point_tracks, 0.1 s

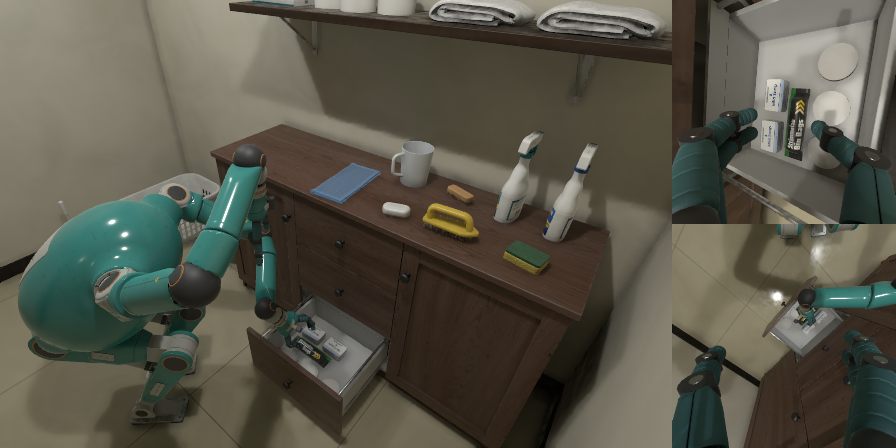R -198 46 983, -1 82 58, -11 -58 81, 126, tips 0 -75 146, 12 74 147, -12 74 147. L -117 421 1409, 52 57 64, -51 81 -31, 59, tips 0 39 145, 12 -37 146, -12 -37 147. Camera 1359, 1 -81 -58
0: (254.6, 201.7, 0.913)
1: (258.4, 258.4, 0.923)
2: (261.3, 224.3, 1.042)
3: (0.000, -0.075, 0.146)
4: (0.012, 0.074, 0.147)
5: (-0.012, 0.074, 0.147)
10: (284.8, 321.5, 1.333)
11: (298.4, 343.7, 1.397)
12: (309.5, 325.0, 1.422)
13: (0.000, 0.039, 0.145)
14: (0.012, -0.037, 0.146)
15: (-0.012, -0.037, 0.147)

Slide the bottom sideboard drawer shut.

0: (254.5, 201.7, 0.913)
1: (258.3, 258.5, 0.923)
2: (261.3, 224.3, 1.041)
10: (277.6, 327.2, 1.273)
11: (294.0, 345.5, 1.350)
12: (304.3, 325.4, 1.366)
15: (-0.012, -0.038, 0.147)
